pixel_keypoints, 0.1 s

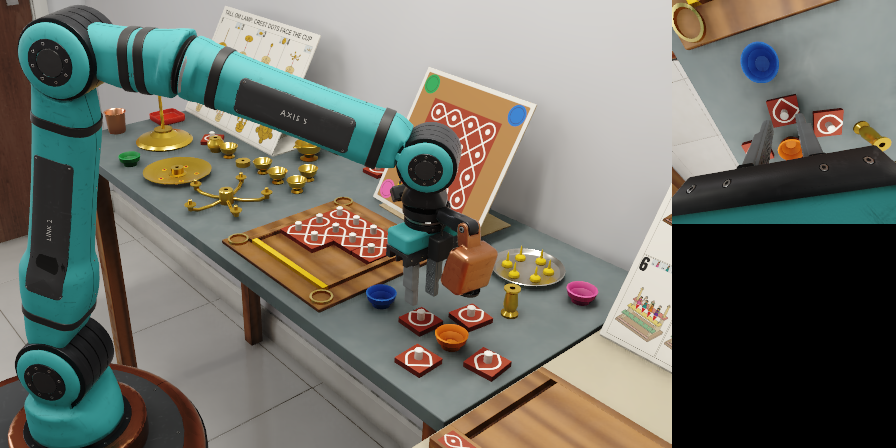R 132 104 1185, 0 88 47, 80 -28 53, 32. Camera 703, 0 -89 -46

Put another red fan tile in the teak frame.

R588504503572614502597598502
